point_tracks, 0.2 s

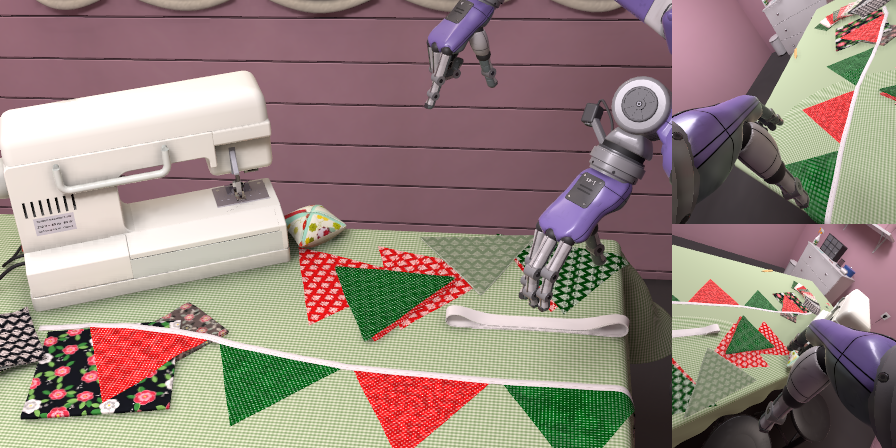R 191 -204 1716, 10 86 49, -86 32 -40, 72, tips 15 -12 123, 15 105 124, 6 44 75, -10 40 66. L 279 62 1367, 7 84 53, 82 -35 45, 96, tips 15 12 123, 21 -106 124, 4 -106 125, -13 -107 122. Camera 1001, -7 -84 -53
0: (456.6, 15.1, 1.656)
1: (483.9, 81.8, 1.734)
2: (435.3, 98.4, 1.697)
3: (0.015, -0.012, 0.123)
4: (0.015, 0.105, 0.124)
5: (0.006, 0.044, 0.075)
6: (-0.010, 0.040, 0.066)
10: (567.9, 189.1, 1.303)
11: (597.5, 256.3, 1.393)
12: (528.3, 291.6, 1.341)
13: (0.015, 0.012, 0.123)
14: (0.021, -0.106, 0.124)
15: (0.004, -0.106, 0.125)
16: (-0.013, -0.107, 0.122)

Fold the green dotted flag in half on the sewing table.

0: (451.3, 14.3, 1.657)
1: (483.6, 83.3, 1.724)
2: (432.0, 98.5, 1.693)
4: (0.016, 0.106, 0.124)
5: (0.006, 0.043, 0.075)
